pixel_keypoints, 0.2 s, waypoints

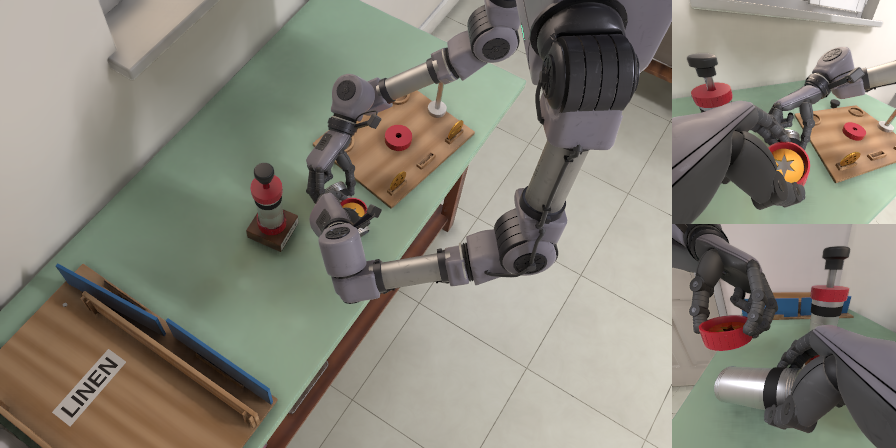R 3 -60 1595, 23 88 40, -83 40 -39, 48, tips 14 13 125, 23 75 125, 5 76 125, -11 40 61, -27 37 55. L 33 -26 1498, 45 2 89, 71 61 -37, 54, tips 15 -11 125, 23 -79 125, 5 -81 125, -12 -43 56, -28 -40 50. Base. Camera 1419, -1 -50 -86

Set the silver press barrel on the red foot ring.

R490376491510445496493460494t505544486i498477494m500475492r500500498l500500499 L486487504523504505503478502t503463491i498519496m500519495r500500500l500500500 B500500500
